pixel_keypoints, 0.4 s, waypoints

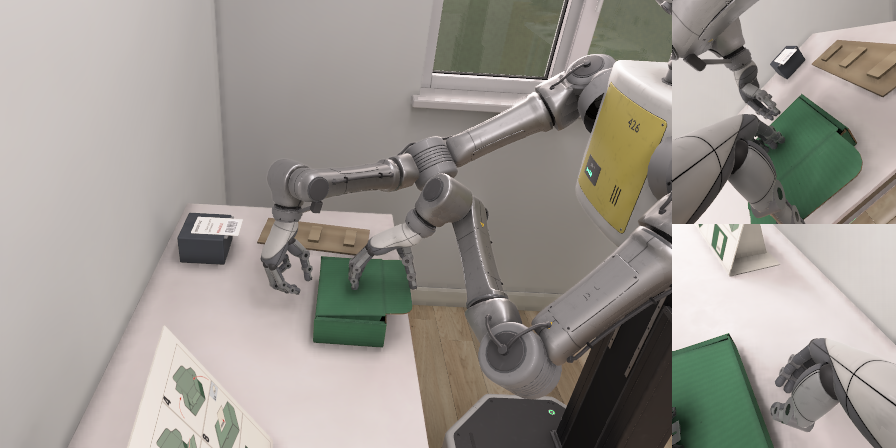R -79 128 1185, 44 74 51, -75 62 -25, 22, tips 15 32 134, 25 70 135, 7 69 135, -11 44 71. L 104 121 1153, -1 91 42, 100 5 -8, 104, tips 9 10 133, 25 -113 135, 6 -113 135, -11 -113 132. Base. Camera 1598, 6 -85 -53

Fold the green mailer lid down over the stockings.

R437537486469588486456603487t500500500i500499500m500500500r500500500 L550508501576586501519581501t500500500i499501500m500498500r500500500
